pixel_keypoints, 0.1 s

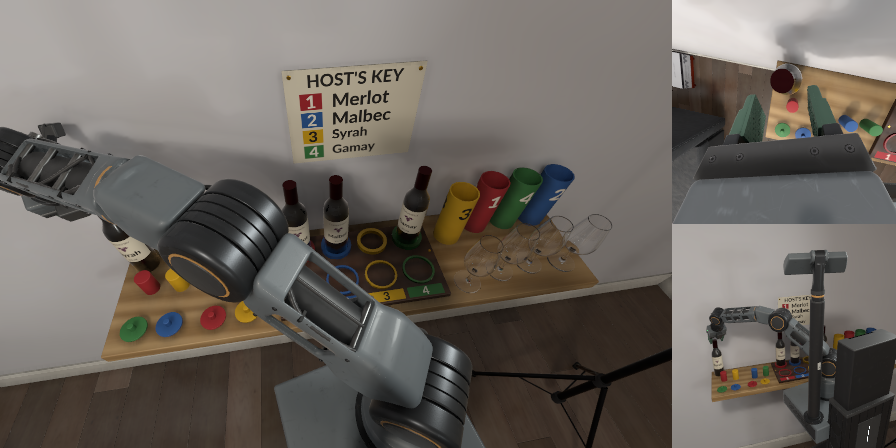R -467 -39 592, -24 21 95, 87 -37 31, 54. Base. Camera 686, 0 -64 -77

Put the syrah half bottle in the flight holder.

R222440537237481531280461530 B500500500
